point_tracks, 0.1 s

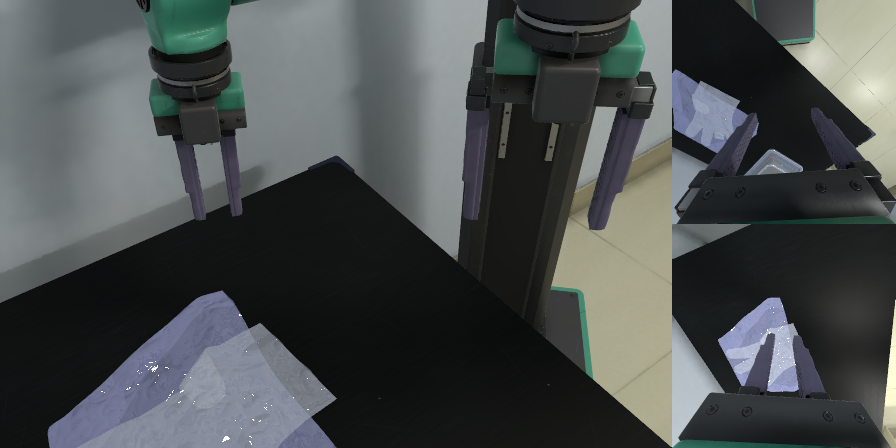R -125 -20 597, 0 77 64, 98 -12 14, 26. L 151 -13 432, 8 74 67, 97 9 -22, 80. Camera 545, -8 -74 -67
0: (198.1, 100.2, 0.521)
1: (193.8, 206.3, 0.594)
2: (238.2, 201.2, 0.601)
10: (561.7, 57.8, 0.352)
11: (603.9, 210.9, 0.421)
12: (465.9, 200.0, 0.443)

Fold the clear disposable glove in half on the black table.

0: (222.0, 143.5, 0.527)
1: (211.0, 247.1, 0.594)
2: (254.3, 238.7, 0.607)
10: (562.4, 57.6, 0.352)
11: (604.3, 210.8, 0.421)
12: (466.3, 199.9, 0.443)
